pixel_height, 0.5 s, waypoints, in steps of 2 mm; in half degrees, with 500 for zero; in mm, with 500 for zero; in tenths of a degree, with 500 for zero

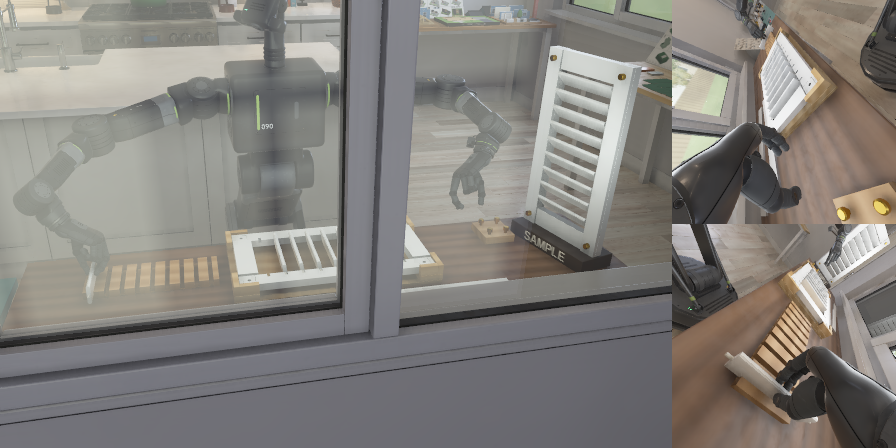R -597 824 1387, 4 98 -20, 98 0 22, 5, tips 15 37 125, 24 57 126, 6 57 126, -10 40 64, -21 39 57. L 383 746 1639, 16 91 -39, 92 0 39, 53, tips 15 -13 124, 24 -81 126, 6 -81 125, -10 -40 66, -22 -39 59. Base. Camera 1653, 1 45 89, 100 -1 0

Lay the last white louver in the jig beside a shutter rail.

R092250440500500500495t502519493i498492497m500490495r500500494l500501496 L469201454500500500501t500500500i500500500m500500500r500501499l501500500 B500500500
